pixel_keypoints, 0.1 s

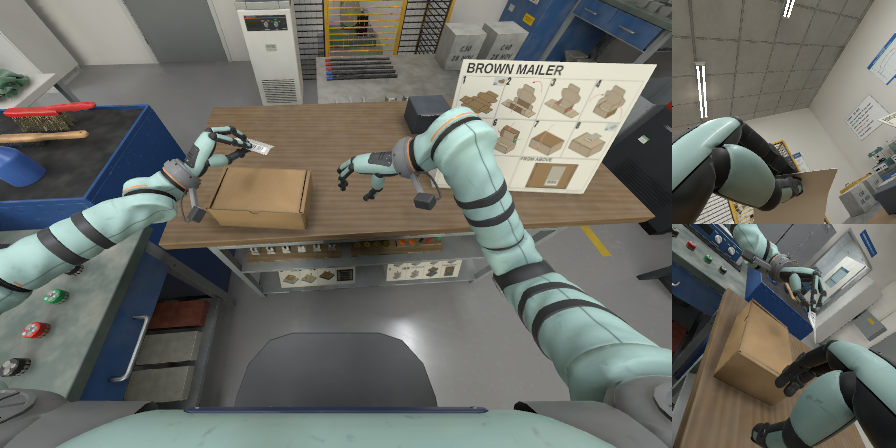R 40 -68 461, -22 45 86, -89 -46 1, 39, tips 13 14 104, 17 64 105, 4 65 105. L -186 -160 464, 72 -27 64, -19 81 55, 0, tips 12 -34 104, 16 -42 105, 4 -44 104. Base. Head 0 50. Camera 1354, 0 -53 -85

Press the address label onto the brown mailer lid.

R504362526508442514486426527t500500500i500500500m500500500 L343410501412406489410387482t502488496i501509497m500503499 B500500500 E500500
